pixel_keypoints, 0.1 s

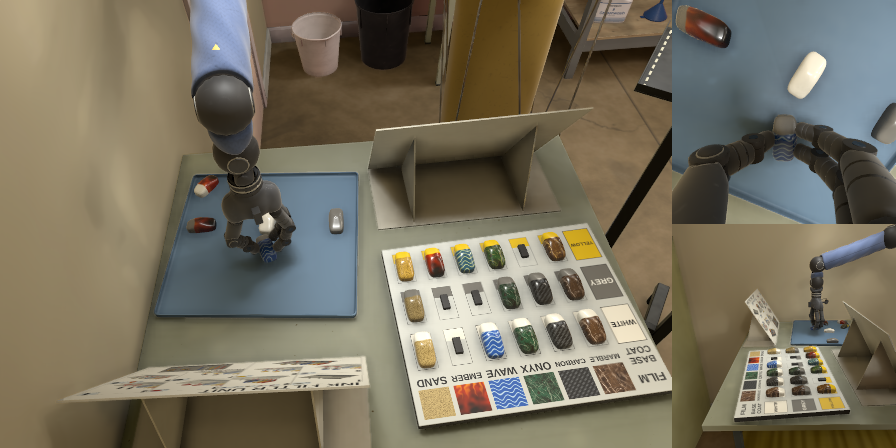R -150 39 1039, 6 61 79, 93 -33 18, 23, tips 0 -22 176, 15 23 178, -15 23 178. Base. Camera 886, -6 -61 -79

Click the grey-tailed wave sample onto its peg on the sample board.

R427465478431524481443518478t500526488i500479492m500480492 B500500500
